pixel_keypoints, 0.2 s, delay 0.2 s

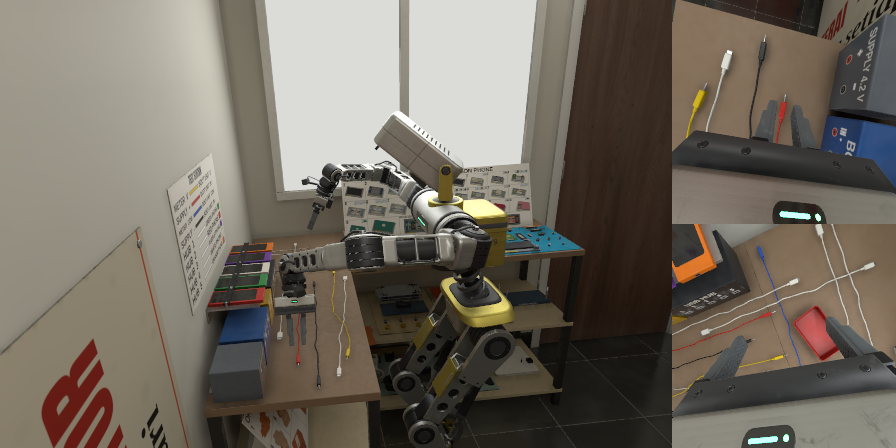R -93 -12 1610, -38 86 34, 7 -34 94, 110. L -105 318 1117, 8 98 -16, -100 8 -4, 21. Base. Camera 740, -6 -94 -34

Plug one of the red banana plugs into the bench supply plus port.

R487454500 L458613504454680504466678504 B500500500
